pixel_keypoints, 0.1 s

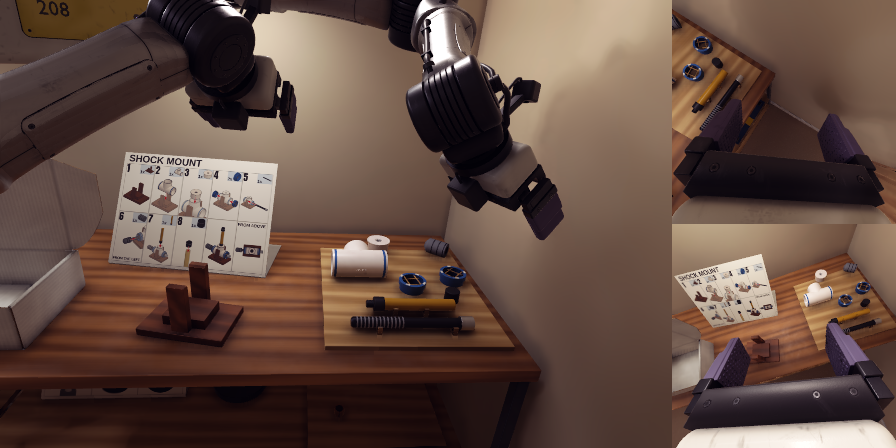R -114 -151 539, 6 16 98, 99 10 -8, 94. L 219 -22 494, 59 55 59, 46 37 -81, 94. Base. Camera 539, 6 -92 -39

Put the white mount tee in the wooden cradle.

R386262500 L635376500713498499639451500 B516514476
